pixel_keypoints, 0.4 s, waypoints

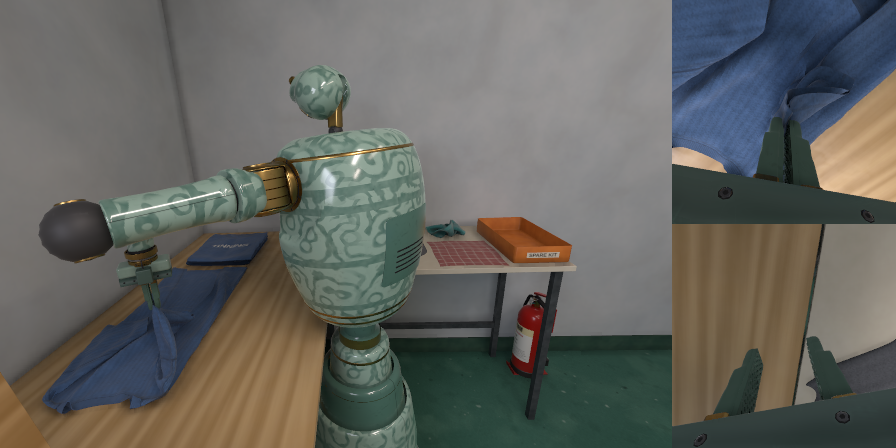R -35 -61 1459, -7 90 44, 95 -8 30, 43. L -467 205 818, 4 95 31, 90 -17 40, 4. Base. Camera 1357, -4 -95 -31

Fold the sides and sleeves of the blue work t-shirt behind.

R493442500 L281580491299639497286647486 B500500500
